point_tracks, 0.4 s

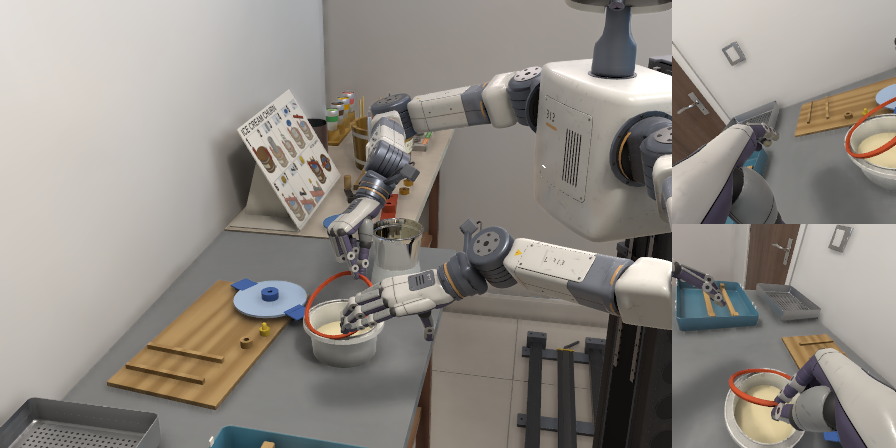R 40 88 1432, 13 99 3, -87 13 -48, 0, tips 13 40 126, 16 53 126, 6 45 63, -10 43 56, -22 41 51. L 81 167 1239, -29 77 57, 96 23 18, 96, tips 15 24 117, 21 -117 118, 4 -117 119, -13 -118 115, -28 -115 95. Base. Camera 799, -3 -92 -40
0: (348.4, 206.3, 1.429)
1: (361.4, 269.9, 1.437)
2: (352.1, 271.6, 1.427)
3: (0.013, 0.040, 0.126)
4: (0.016, 0.053, 0.126)
5: (0.006, 0.045, 0.063)
6: (-0.010, 0.043, 0.056)
7: (-0.022, 0.041, 0.051)
10: (411.5, 272.2, 1.171)
11: (419.7, 334.7, 1.250)
12: (351.1, 320.1, 1.229)
13: (0.015, 0.024, 0.117)
14: (0.021, -0.117, 0.118)
15: (0.004, -0.117, 0.119)
16: (-0.013, -0.118, 0.115)
17: (-0.028, -0.115, 0.095)
base: (0.000, 0.000, 0.000)

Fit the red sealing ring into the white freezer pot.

0: (355.7, 227.6, 1.462)
1: (368.3, 289.6, 1.470)
2: (359.3, 291.4, 1.461)
3: (0.016, 0.055, 0.121)
4: (0.018, 0.039, 0.121)
6: (-0.011, 0.043, 0.056)
7: (-0.021, 0.042, 0.051)
17: (-0.028, -0.114, 0.095)
